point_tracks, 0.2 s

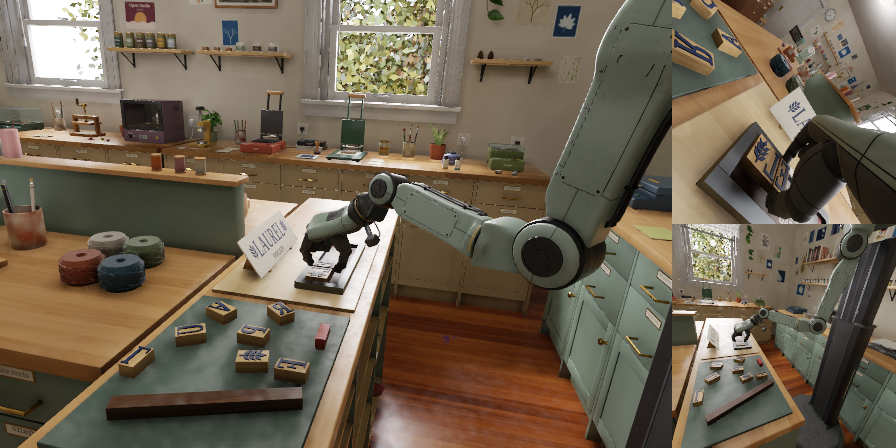R -30 94 1019, -7 77 64, -96 -22 15, 31, tips 19 21 148, 19 87 149, 8 54 76, -14 51 68. Base. Camera 1305, 4 -95 -31
0: (325.5, 224.0, 0.942)
1: (332.8, 264.9, 1.015)
2: (312.4, 260.0, 1.023)
3: (0.019, 0.021, 0.148)
4: (0.019, 0.087, 0.149)
5: (0.008, 0.054, 0.076)
6: (-0.014, 0.051, 0.068)
base: (0.000, 0.000, 0.000)

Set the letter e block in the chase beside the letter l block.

0: (325.2, 224.6, 0.943)
1: (332.8, 265.5, 1.016)
2: (312.2, 260.6, 1.023)
4: (0.019, 0.089, 0.149)
5: (0.008, 0.053, 0.077)
